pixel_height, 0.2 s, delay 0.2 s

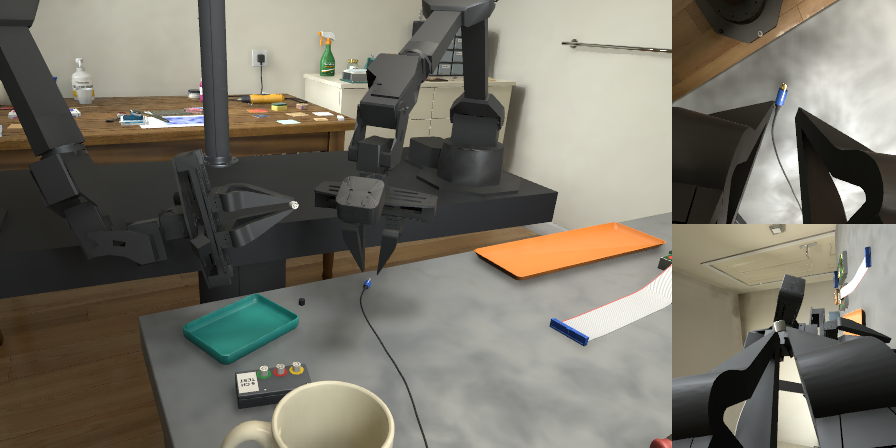R -48 192 536, 97 -23 5, 23 97 -8, 7. L 60 300 615, 0 100 1, 96 0 -28, 19. Camera 337, 2 37 93, 100 -4 0

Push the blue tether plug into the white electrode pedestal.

R284204145500500500493 L368270028500501500497
